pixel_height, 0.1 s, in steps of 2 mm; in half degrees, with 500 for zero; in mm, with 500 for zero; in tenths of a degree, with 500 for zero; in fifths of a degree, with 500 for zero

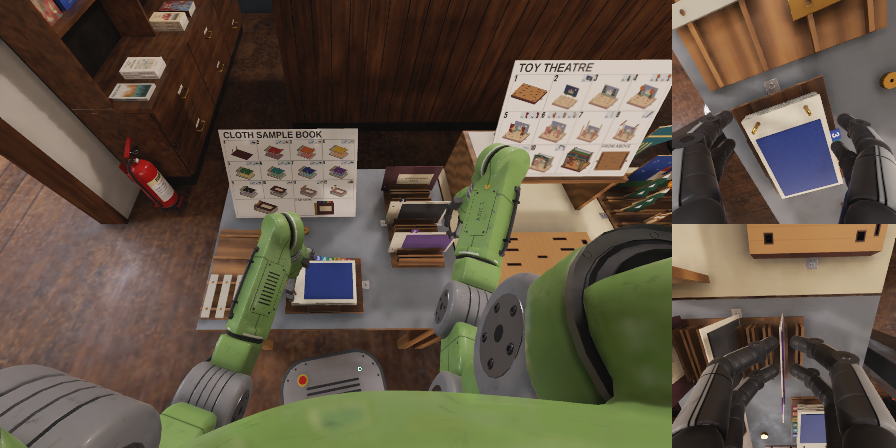R 331 678 379, 0 100 0, 1 0 -100, 12, tips 19 -14 146, 18 15 147, -18 14 147, -18 -14 146. L -114 760 275, -2 100 1, 36 0 93, 116, tips 18 67 147, 18 -65 147, -18 -67 147, -18 66 147. Base. Head -10 60. Camera 1652, 0 87 50, 100 0 0

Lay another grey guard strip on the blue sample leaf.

R454227487500500500501t500500500i500500500m500500500r500499500 L287272446500530500487t500497500i500512500m500512500r500488500 B500500500
